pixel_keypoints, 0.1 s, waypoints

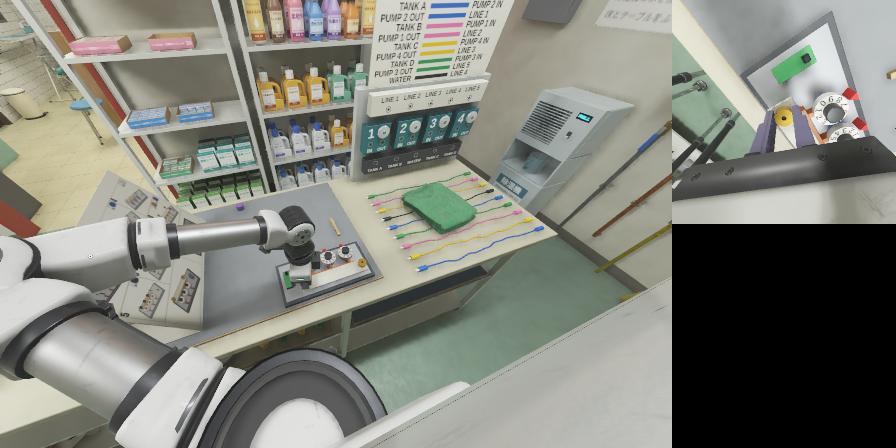R -85 156 620, -1 68 73, -6 -73 68, 23. Base. Camera 629, 0 -68 -73

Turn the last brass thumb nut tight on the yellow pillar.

R464546500466591506471575494 B500500500
